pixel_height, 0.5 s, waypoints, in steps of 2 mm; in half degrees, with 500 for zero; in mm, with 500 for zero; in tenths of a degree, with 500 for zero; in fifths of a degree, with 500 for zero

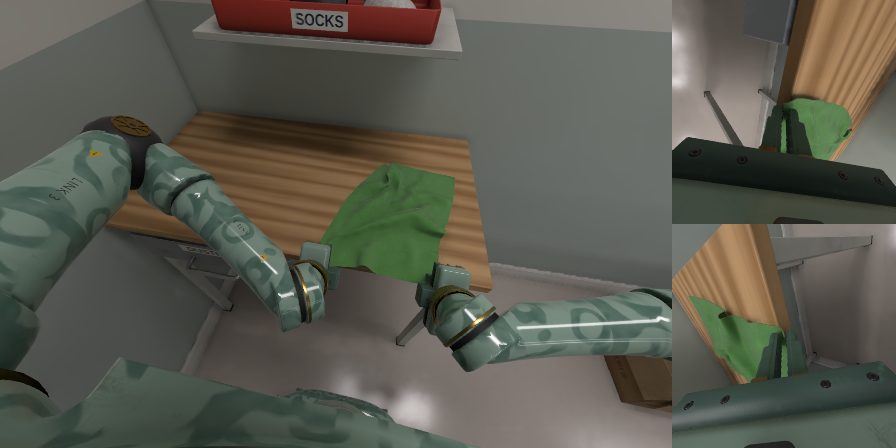R 193 491 206, 12 77 63, -15 64 -75, 9. L -28 493 250, 13 77 62, 15 -64 76, 8. Base. Head 11 54. Camera 1302, 0 81 58, 100 0 0

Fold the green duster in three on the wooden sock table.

R430282405501499500491 L322262405500501500497 B500500500
